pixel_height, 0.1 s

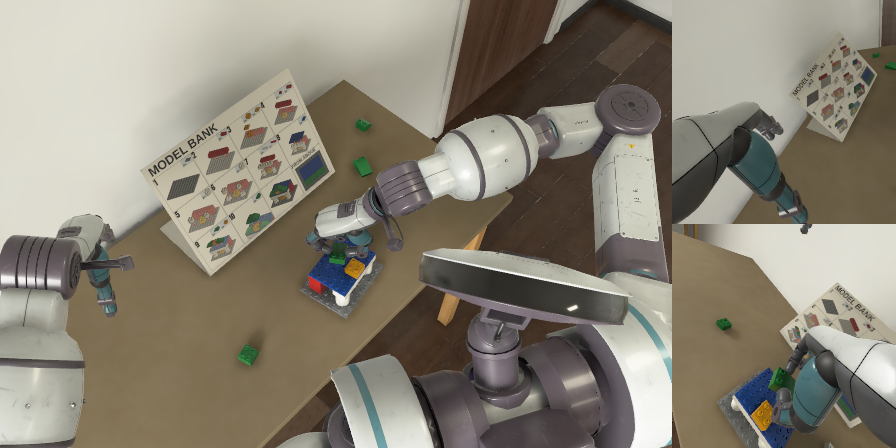R 1 1095 649, 0 100 0, -98 0 18, 13, tips 24 34 133, 26 80 135, 9 56 78. L -398 907 501, 0 100 0, 27 0 -96, 119, tips 22 14 152, 30 -130 154, 6 -130 154. Base. Camera 1240, 0 84 55, 100 0 0

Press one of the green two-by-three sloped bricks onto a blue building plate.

R358244133500533499487t501513495i502486494m500500500 L105270332500500500500
